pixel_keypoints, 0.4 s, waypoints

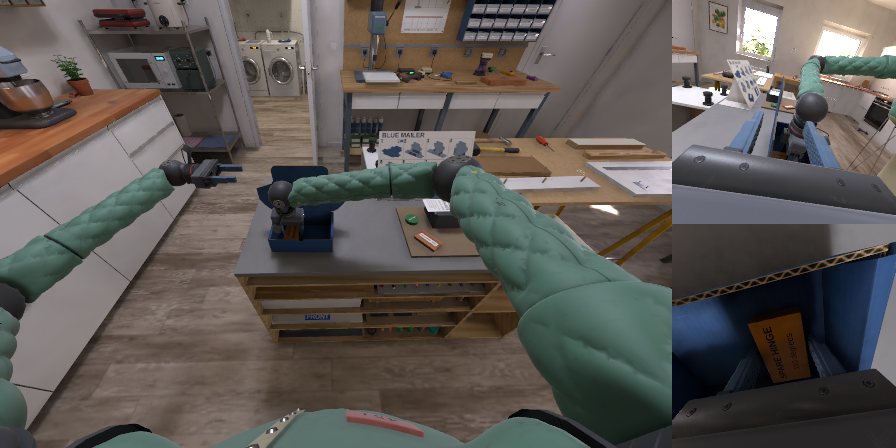R -173 31 884, 0 60 80, -100 -1 0, 64. L -341 -170 761, 100 1 0, -1 71 -71, 56. Base. Camera 1429, 0 -70 -71

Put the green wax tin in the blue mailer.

R449465389467495408444495409 L364423500396433500403415500 B500500500
